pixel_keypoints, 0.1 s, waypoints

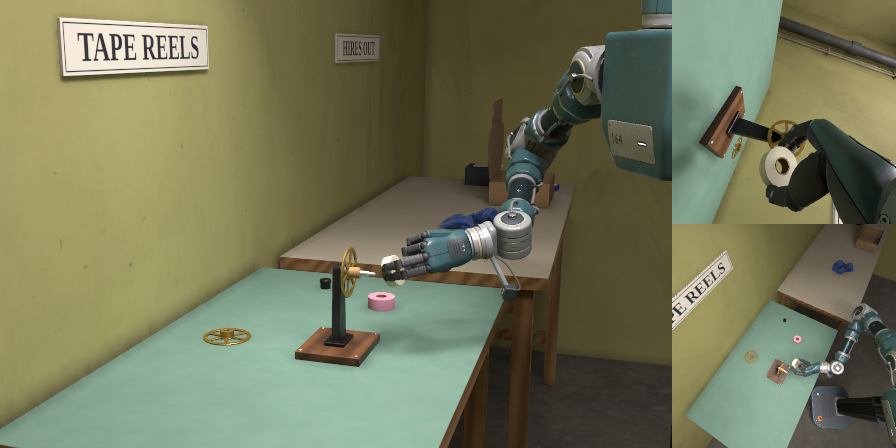R 114 86 1530, -83 24 51, -51 4 -86, 51, tips 15 14 124, 24 79 125, 6 80 125, -10 42 56, -22 42 51. Base. Camera 541, 0 -98 -21

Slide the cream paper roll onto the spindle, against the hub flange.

R625559481568565473556572479t501517498i500492499m500491498r500499501l501499501 B500500500
